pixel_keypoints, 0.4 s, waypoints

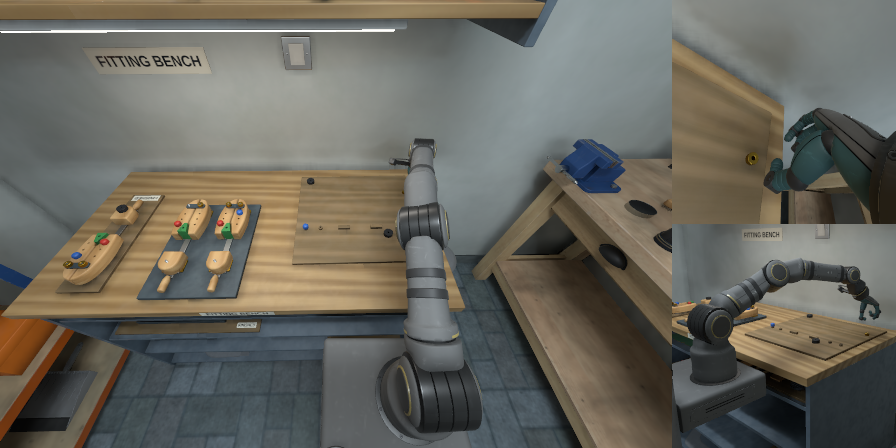R 276 -162 863, 0 65 76, 41 -69 59, 18, tips 13 18 90, 14 61 91, 5 37 62. Base. Head 0 49. Camera 623, 0 -65 -76

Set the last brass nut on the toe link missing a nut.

R574415563565458554569447560t500500501i500501500m500500500 B500500500
